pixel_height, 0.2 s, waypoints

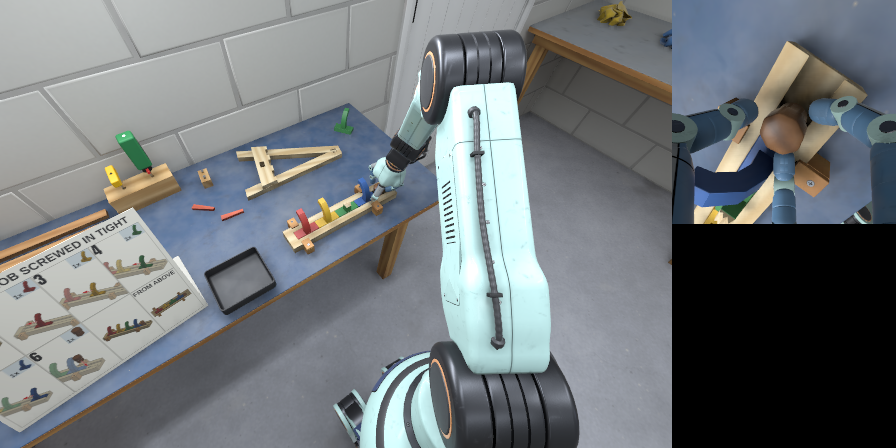R 135 713 642, -17 95 26, 53 31 -79, 44, tips 0 -30 147, 26 15 146, -26 15 147. Base. Camera 760, 0 82 58, 100 0 0

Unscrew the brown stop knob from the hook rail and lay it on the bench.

R378187047500500500493t500505499i496498499m505497499 B500500500
